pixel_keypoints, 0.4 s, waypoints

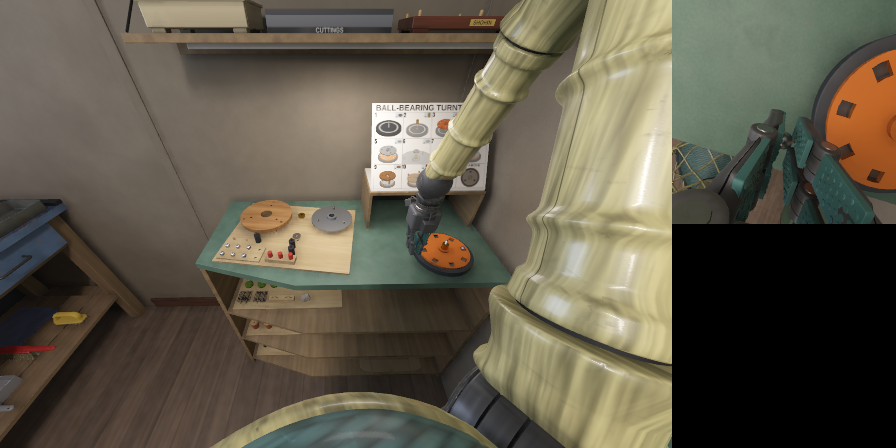R 253 71 749, -2 78 63, 100 -2 5, 11. Camera 614, 0 -78 -63

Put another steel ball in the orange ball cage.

R633490501617533501622533500
